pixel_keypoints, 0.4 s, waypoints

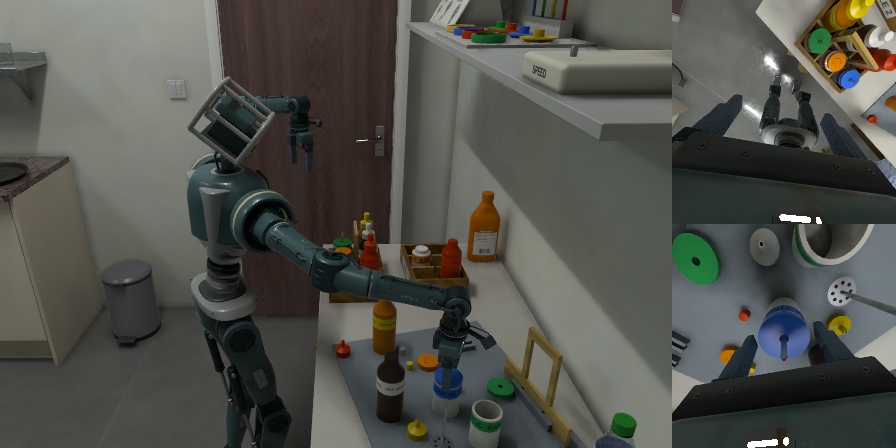R 277 368 1286, 1 91 40, -38 38 -85, 79. L -122 -210 1861, 1 91 41, 50 35 -79, 110. Base. Camera 982, -1 -91 -41

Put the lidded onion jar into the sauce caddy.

R615673507615713508607754504 B500500500
